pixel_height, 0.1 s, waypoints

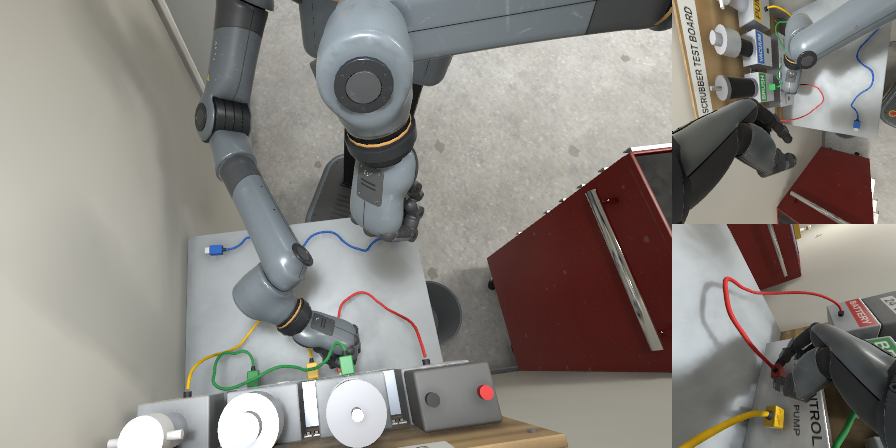R 5 731 12, 12 81 -58, 98 -18 -5, 5, tips 15 31 123, 25 60 125, 6 45 63, -14 43 57. L 89 429 193, 62 76 20, 39 -52 76, 6, tips 17 -30 124, 25 -63 125, 6 -43 75, -13 -40 67. Base. Camera 792, -1 93 37, 100 1 0

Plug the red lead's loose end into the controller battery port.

R341364061499500501495t507534484i497466481m500500501r500500500 L407208362500500500499t500502500i500500500m500499499r500500500 B500500501
